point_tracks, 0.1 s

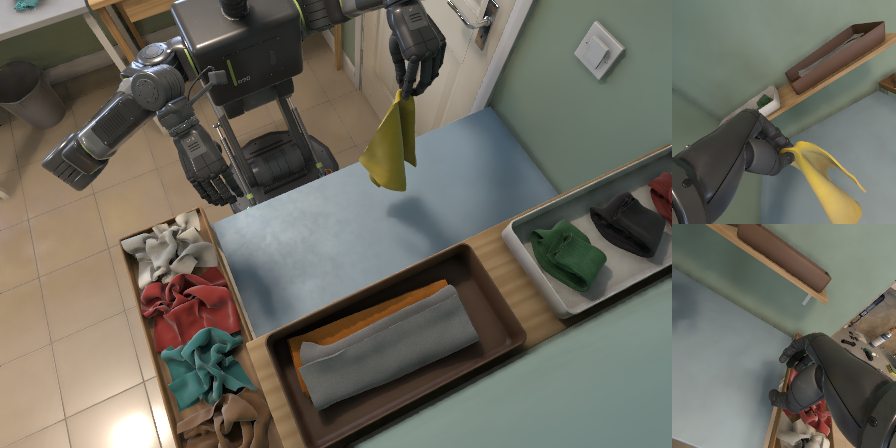R -213 -83 855, 24 46 85, 41 75 -52, 45, tips 15 17 124, 21 77 125, 4 77 125, -12 77 121, -27 80 110. L 127 -240 745, 7 62 78, -45 -68 58, 0, tips 16 -38 125, 21 -52 126, 4 -50 125, -13 -47 122, -28 -49 109. Base. Camera 1043, -3 -40 -92
0: (201.1, 146.3, 0.752)
1: (226.9, 171.6, 0.872)
2: (235.9, 193.8, 0.838)
3: (0.015, 0.017, 0.124)
4: (0.021, 0.077, 0.125)
5: (0.004, 0.077, 0.125)
6: (-0.012, 0.077, 0.121)
7: (-0.027, 0.080, 0.110)
10: (411.4, 21.8, 0.651)
11: (403.2, 86.1, 0.750)
12: (409.4, 91.6, 0.739)
13: (0.016, -0.038, 0.125)
14: (0.021, -0.052, 0.126)
15: (0.004, -0.050, 0.125)
16: (-0.013, -0.047, 0.122)
17: (-0.028, -0.049, 0.109)
base: (0.000, 0.000, 0.000)

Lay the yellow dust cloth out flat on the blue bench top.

0: (201.0, 146.0, 0.752)
1: (226.7, 171.3, 0.872)
2: (235.8, 193.6, 0.837)
5: (0.004, 0.078, 0.125)
7: (-0.027, 0.080, 0.109)
10: (414.8, 27.0, 0.646)
11: (406.2, 91.2, 0.745)
12: (412.5, 96.8, 0.733)
13: (0.019, -0.069, 0.110)
14: (0.019, -0.032, 0.117)
15: (0.005, -0.041, 0.121)
17: (-0.027, -0.049, 0.109)
base: (-0.011, 0.002, 0.000)
